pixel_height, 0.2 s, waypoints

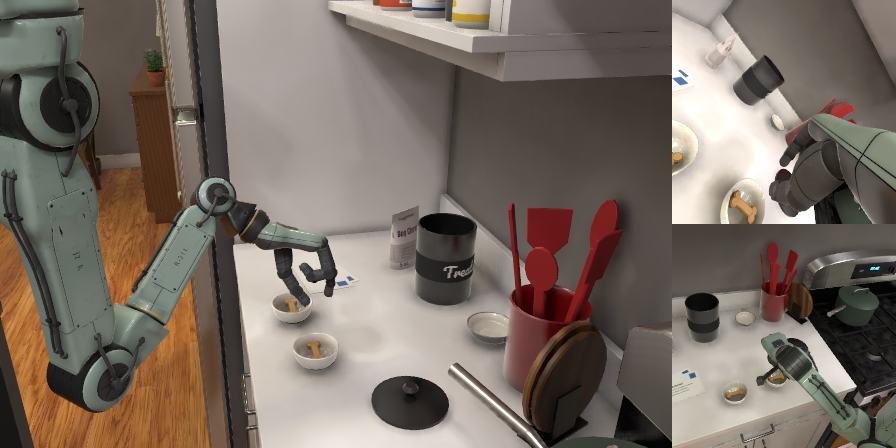R -39 565 991, 29 93 -21, 94 -24 26, 14, tips 20 32 149, 21 79 150, 8 52 90, -13 48 80. Camera 707, 0 39 92, 100 0 0

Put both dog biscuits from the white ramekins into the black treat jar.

R313294139498500502500t500500500i500500500m500500501r500500501
